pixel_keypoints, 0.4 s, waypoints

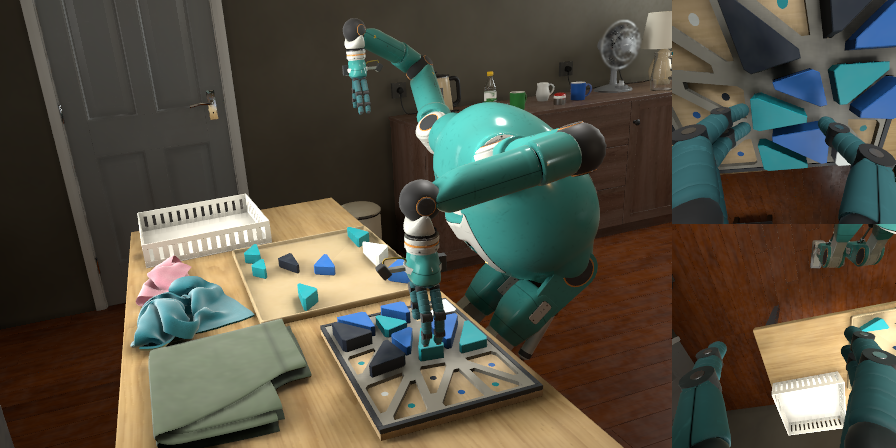R 77 -381 1893, 9 94 33, 16 31 -94, 126, tips 0 -75 146, 12 74 147, -12 74 147. L 160 182 1061, 8 94 33, -14 -32 94, 76, tips 0 47 146, 12 -46 146, -12 -46 146. Base. Camera 1361, -9 -94 -33

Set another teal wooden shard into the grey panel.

R520267500i500500500m500500500 L549537557555605554547642556t500500500i500500500m500500500 B500500500
